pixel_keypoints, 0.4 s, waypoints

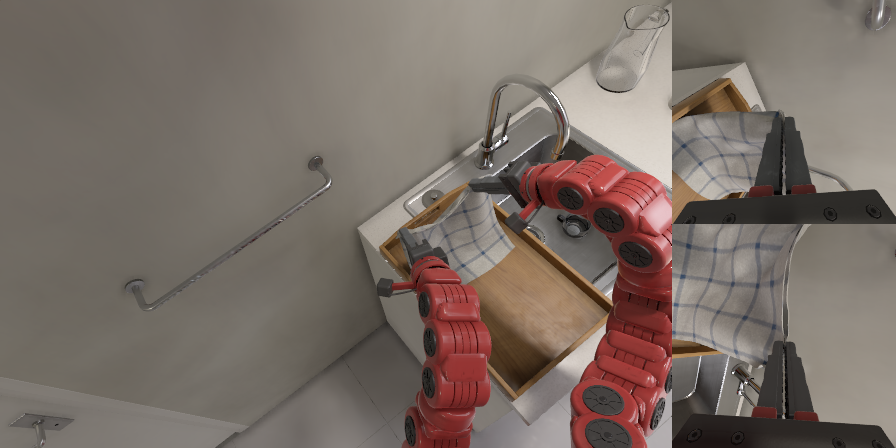R 283 -77 827, -38 -8 92, -66 -67 -33, 2. L 141 23 841, -13 -43 89, -31 -84 -45, 3. Camera 1924, -20 -49 -85

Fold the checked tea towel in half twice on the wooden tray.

R692421451643428457639419459 L586547452566496460567506457
